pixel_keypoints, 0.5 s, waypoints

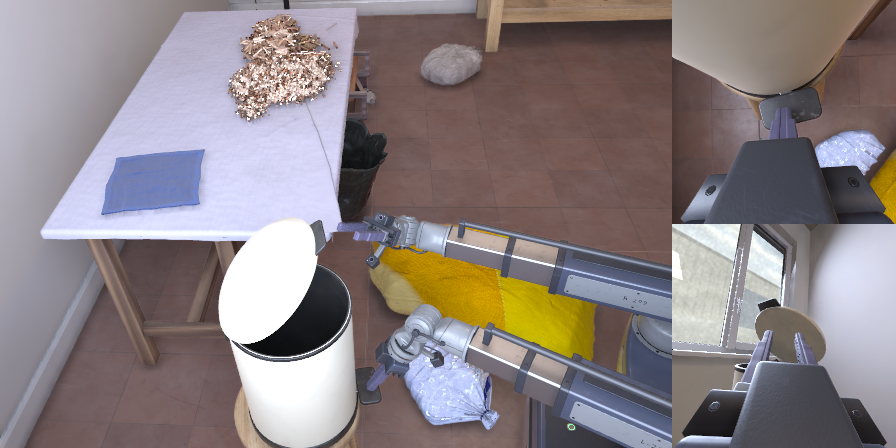R 30 15 1197, -57 -1 -82, -75 -40 52, 32. L 82 362 1333, -40 68 61, 1 -66 75, 0. Camera 1568, -5 -75 -66

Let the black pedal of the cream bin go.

R543509500524518500504502500 L564691497535725497535741493
